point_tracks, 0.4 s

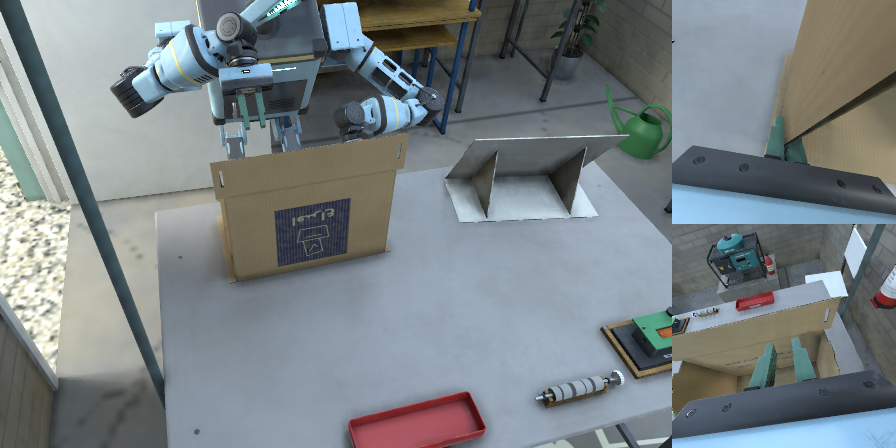R -176 -218 1184, 20 97 -10, -96 18 -22, 23. L 75 -106 1582, 18 98 0, -96 18 -22, 3. Base. Camera 1108, 3 -70 -71
0: (243.4, 69.2, 1.196)
1: (263.4, 120.4, 1.189)
2: (243.9, 123.2, 1.179)
10: (353.6, 145.4, 1.581)
11: (357.4, 186.9, 1.579)
12: (364.8, 185.7, 1.584)
base: (0.000, 0.000, 0.000)

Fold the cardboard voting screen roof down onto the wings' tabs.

0: (273.3, 72.3, 1.142)
1: (293.3, 125.8, 1.131)
2: (276.4, 128.3, 1.124)
10: (353.8, 146.9, 1.582)
11: (357.8, 188.5, 1.583)
12: (364.4, 187.4, 1.587)
